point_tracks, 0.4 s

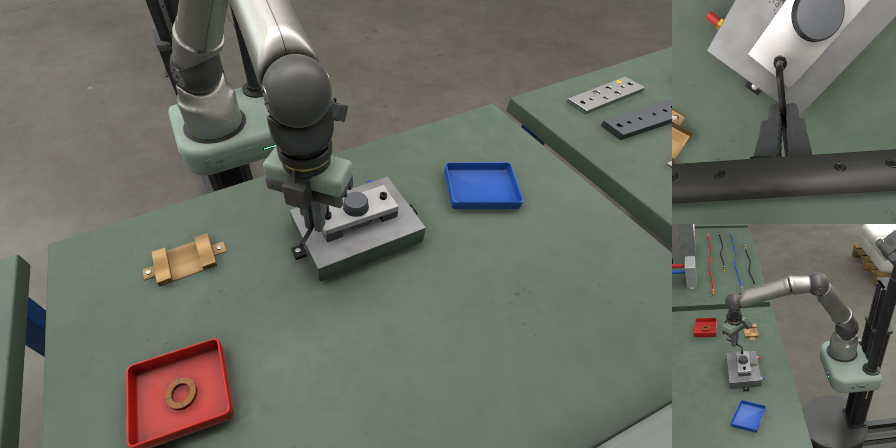R -32 -5 619, 5 64 77, 92 27 -28, 5. Camera 1443, -4 -63 -77
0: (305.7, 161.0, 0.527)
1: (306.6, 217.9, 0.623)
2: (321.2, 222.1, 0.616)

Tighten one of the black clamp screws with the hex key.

0: (297.8, 157.8, 0.530)
1: (300.9, 214.0, 0.627)
2: (311.1, 219.7, 0.619)
